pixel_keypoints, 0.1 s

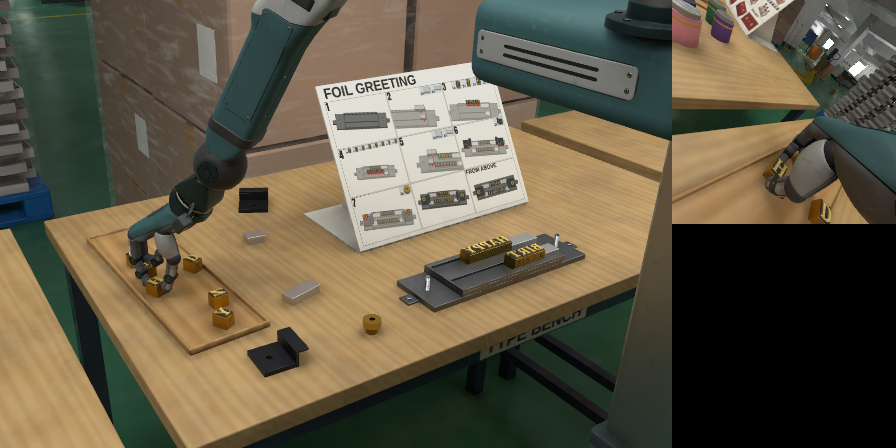R -281 88 1136, -4 92 39, -91 -20 37, 12, tips 15 27 124, 15 65 126, 6 44 73. Base. Camera 1450, 1 -90 -43

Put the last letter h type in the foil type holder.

R308488478329585503311583495t500502500i500498500m500500500 B500500500
